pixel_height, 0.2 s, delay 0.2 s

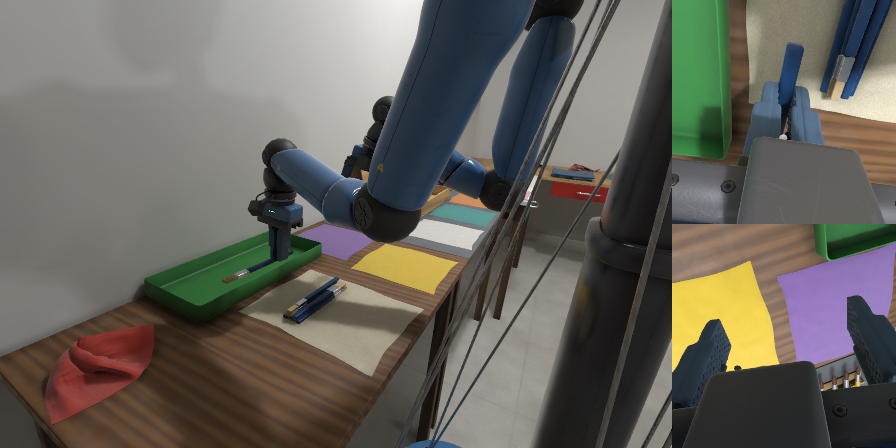R 71 223 932, -25 96 16, -81 -30 51, 94. L -117 329 747, -3 100 1, 82 3 -58, 11. Base. Camera 456, 1 32 95, 100 -4 0

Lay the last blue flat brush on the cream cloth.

R357192233 L313260100500498498489 B500500500
